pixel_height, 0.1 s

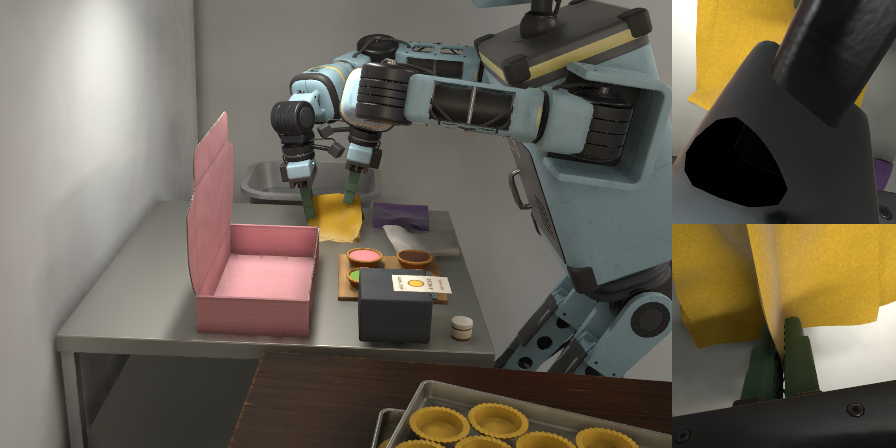R -39 548 1547, 19 98 -1, -8 0 -100, 4. L 43 507 1535, -19 98 1, 8 0 100, 10. Base. Camera 580, 1 35 94, 100 -3 0

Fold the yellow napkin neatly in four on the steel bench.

R309211032500500500496 L348196073500500500495
